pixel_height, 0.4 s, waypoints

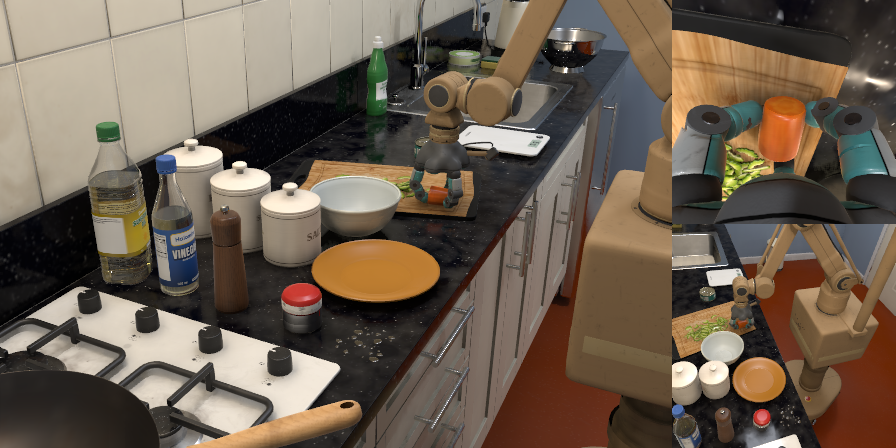R 214 599 1415, 0 100 0, -58 0 -82, 42, tips 0 -31 119, 26 15 119, -29 16 119. Camera 635, 0 43 90, 100 1 0

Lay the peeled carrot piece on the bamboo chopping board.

R440194035500500500509t500494500i506503500m495503500
